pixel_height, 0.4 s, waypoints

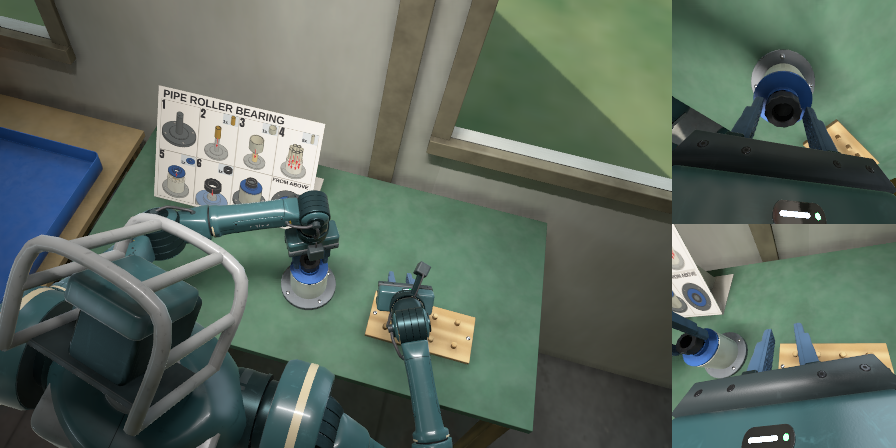R 218 1097 594, 5 60 79, 100 1 -7, 28. L 20 1139 656, 0 100 1, 96 0 26, 56. Base. Camera 1262, 6 83 55, 100 -7 0

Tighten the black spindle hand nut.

R399277166 L309259123501402499500 B500500500
